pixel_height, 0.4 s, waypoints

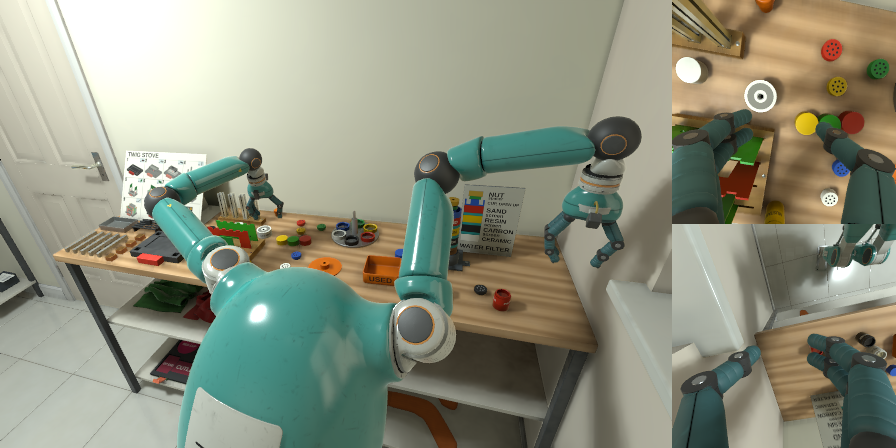R 446 432 589, 0 100 0, -89 0 45, 52, tips 0 -35 146, 12 34 147, -12 34 147. L -286 598 1165, 5 97 23, 98 -1 -18, 70, tips 0 44 146, 12 -43 147, -12 -43 147. Base. Camera 708, -3 49 87, 100 6 0

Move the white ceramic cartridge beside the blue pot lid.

R574255277500500500501t500500500i500500500m500500500 L262224052503496500501t500501500i500500500m500500500 B500500500
